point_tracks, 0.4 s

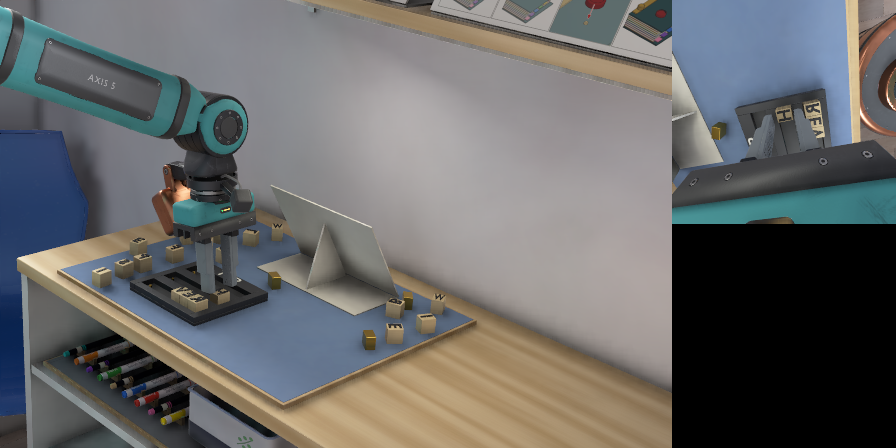R -164 79 1573, 3 96 27, -70 21 -68, 29. Camera 1490, 7 -93 -36
0: (212.7, 196.6, 1.541)
1: (231.2, 275.1, 1.590)
2: (204.5, 283.7, 1.557)

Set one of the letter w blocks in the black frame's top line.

0: (220.5, 170.8, 1.592)
1: (237.0, 246.0, 1.647)
2: (215.6, 255.6, 1.609)
